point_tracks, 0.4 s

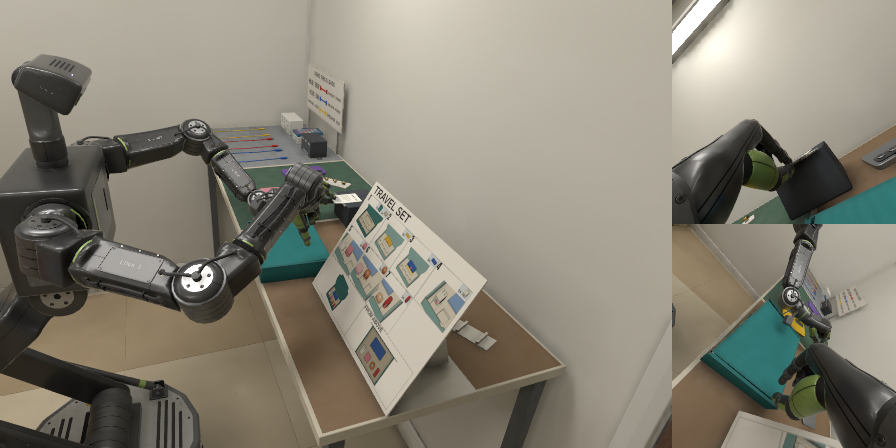R -75 33 1131, 19 83 53, -31 -46 83, 4, tips 15 33 124, 16 60 125, 6 44 74, -10 40 66, -21 39 60. L -14 -80 1433, 81 31 50, -48 83 26, 0, tips 15 -39 124, 17 -51 125, 7 -44 68, -10 -40 60, -21 -39 54. Base. Camera 680, 6 -88 -47
0: (292.4, 194.1, 1.067)
1: (305.5, 239.1, 1.121)
2: (302.9, 234.2, 1.141)
3: (0.015, 0.033, 0.124)
4: (0.016, 0.060, 0.125)
5: (0.006, 0.044, 0.074)
6: (-0.010, 0.040, 0.066)
7: (-0.021, 0.039, 0.060)
10: (297.4, 183.2, 1.373)
11: (329.0, 199.7, 1.436)
12: (332.1, 194.2, 1.431)
13: (0.015, -0.039, 0.124)
14: (0.017, -0.051, 0.125)
15: (0.007, -0.044, 0.068)
16: (-0.010, -0.040, 0.060)
17: (-0.021, -0.039, 0.054)
base: (0.000, 0.000, 0.000)

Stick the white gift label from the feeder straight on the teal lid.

0: (292.6, 194.2, 1.067)
1: (305.5, 239.1, 1.121)
2: (303.0, 234.2, 1.141)
3: (0.015, 0.033, 0.125)
4: (0.015, 0.061, 0.125)
5: (0.006, 0.043, 0.074)
6: (-0.010, 0.040, 0.065)
7: (-0.022, 0.039, 0.060)
10: (297.3, 182.7, 1.372)
11: (328.8, 199.4, 1.434)
12: (331.9, 193.9, 1.429)
13: (0.016, -0.049, 0.121)
14: (0.019, -0.040, 0.121)
15: (0.007, -0.044, 0.065)
16: (-0.010, -0.040, 0.058)
17: (-0.021, -0.040, 0.052)
